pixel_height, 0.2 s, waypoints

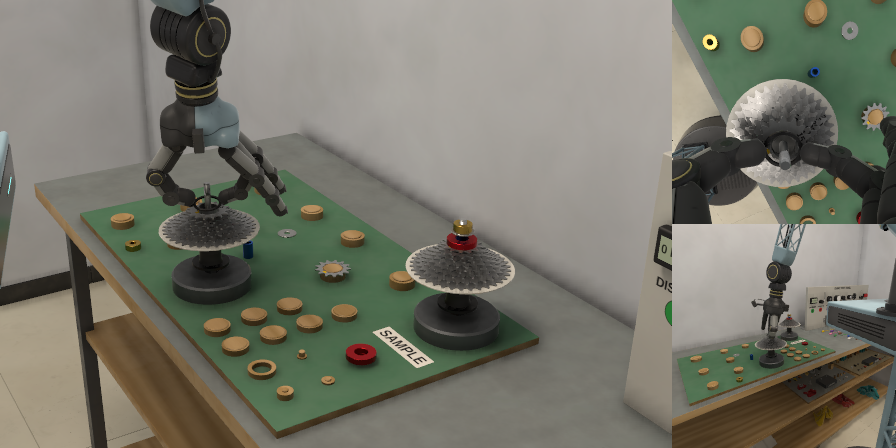R -190 583 1336, 2 99 16, 100 -3 8, 33, tips 0 -30 158, 30 108 169, 0 27 160, -30 108 169. Camera 740, 0 42 91, 100 -1 0

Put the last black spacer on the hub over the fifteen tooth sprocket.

R207201156495500500485t500502498i500502499m500497499r500502499
